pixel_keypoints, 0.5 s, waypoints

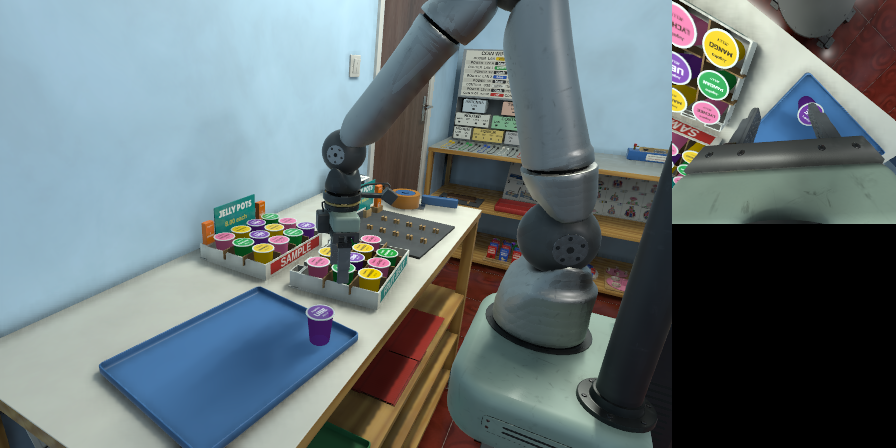R 6 83 831, -4 93 35, 17 35 -92, 69. Base. Camera 1262, 4 -93 -35

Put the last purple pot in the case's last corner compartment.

R486507440482582446486619440 B500500500
